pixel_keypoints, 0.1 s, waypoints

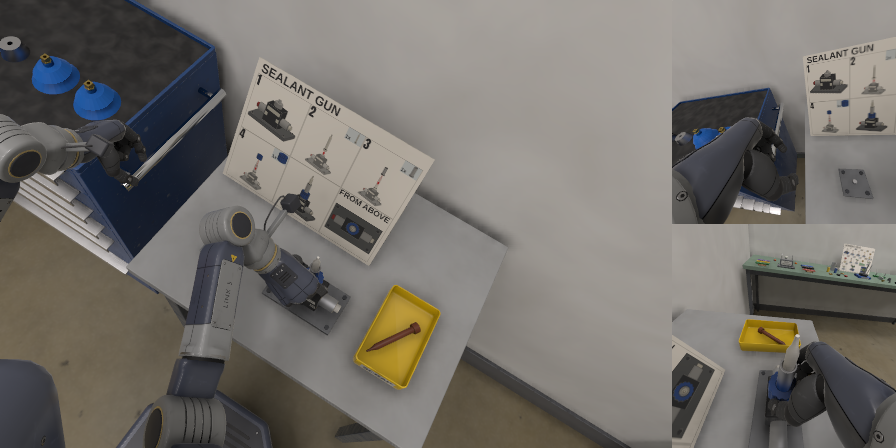R -46 108 892, 21 14 97, 64 73 -25, 24, tips 16 20 124, 16 73 125, 6 44 63, -10 43 56, -22 42 51. L -357 -101 803, 20 47 86, -10 88 -46, 21, tips 15 -22 124, 15 -73 125, 6 -43 74, -10 -40 66, -21 -39 59. Base. Camera 959, 15 -44 -88

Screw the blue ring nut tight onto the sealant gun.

R455572502472571498480589500t510532490i504469489m500500500r500500500l500500500 L257349500297431498305399501t500500500i500501500m500500500r500500500l501500499 B500500500
